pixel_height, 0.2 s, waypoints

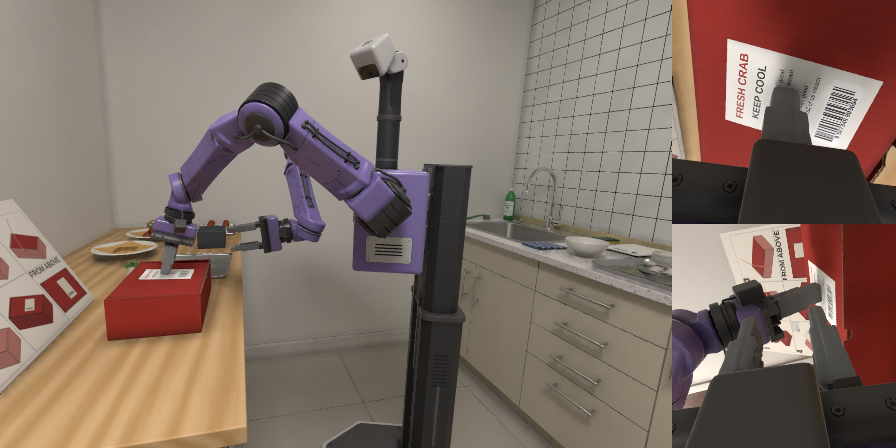R -268 216 925, -96 14 -25, 13 99 4, 40. L -412 277 837, -25 97 -7, 93 26 25, 0. Base. Camera 379, 1 18 98, 100 -3 0

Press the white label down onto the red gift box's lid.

R232238161500498500500 L181265107500501499500 B500500500
